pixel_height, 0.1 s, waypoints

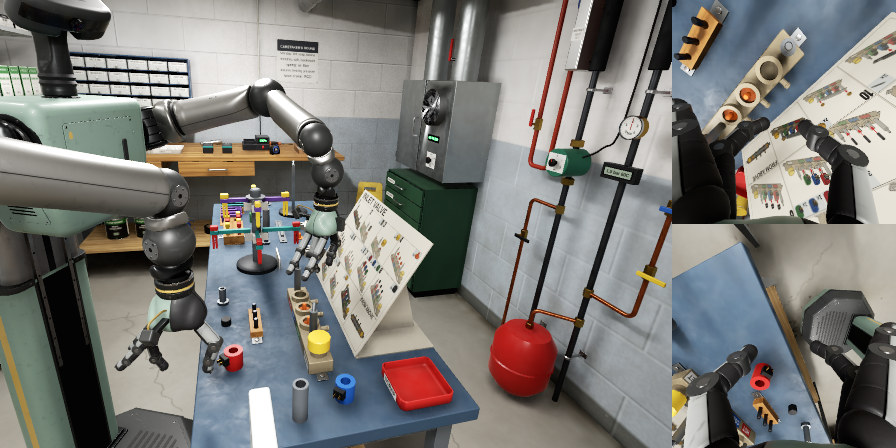R -246 478 550, 1 100 0, -100 1 3, 61, tips 0 -41 144, 23 100 131, 0 38 146, -23 102 129. L -12 427 870, -1 100 -1, 58 1 82, 32, tips 0 26 145, 23 -101 131, 0 -24 146, -23 -101 131. Base. Camera 564, 2 35 94, 100 -5 0

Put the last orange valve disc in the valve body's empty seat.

R184363086500499500501t500500500i500503497m500500500r500500501 L324255146501497500501t500501500i500499499m500499500r500499499 B500500500
